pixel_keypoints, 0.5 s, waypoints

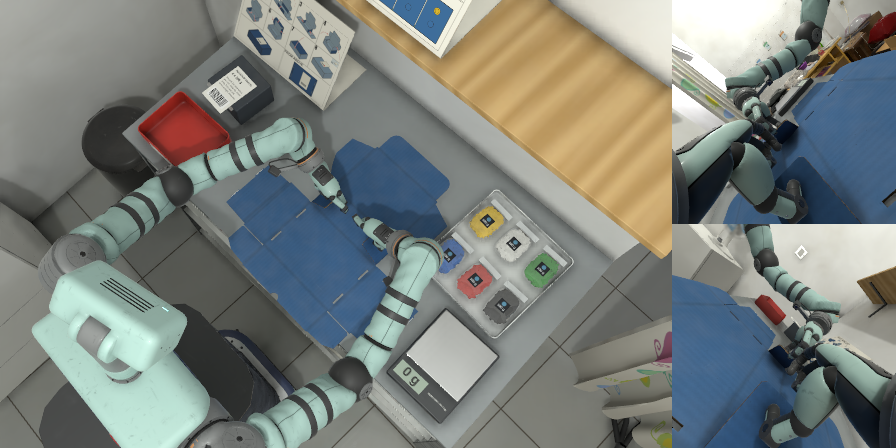R 70 22 1530, -20 8 98, -66 -75 -8, 28, tips 13 11 90, 13 67 91, 5 37 63. L -1 -44 1558, 26 53 81, -64 -54 55, 28, tips 13 -12 90, 13 -67 91, 5 -37 62. Base. Camera 1511, -3 -32 -95

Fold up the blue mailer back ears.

R548524522534528521520502513t501498500i500500500m500500500 L480429527494473519507486511t500502501i500500500m500499500 B500500500
